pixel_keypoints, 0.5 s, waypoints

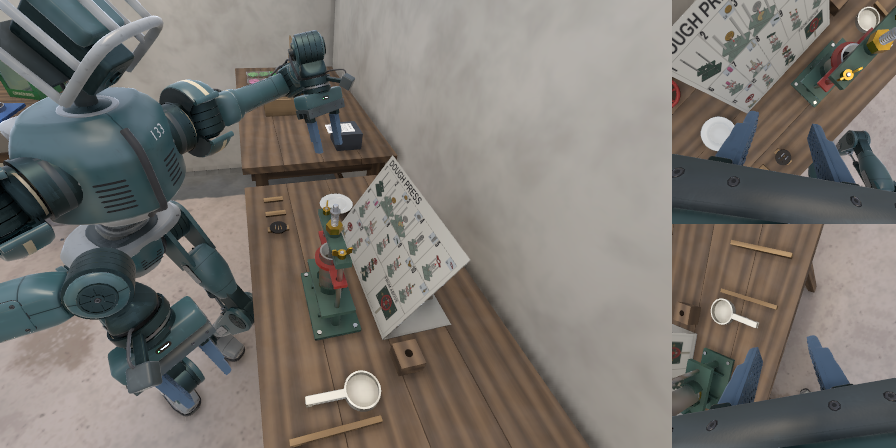R -189 226 466, 32 78 54, -71 57 -41, 51. L -19 -196 791, 20 86 46, -70 45 -55, 56. Base. Camera 749, 5 -74 -67

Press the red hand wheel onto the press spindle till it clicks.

R398687670442705678428768653 L518333707519402699532386695
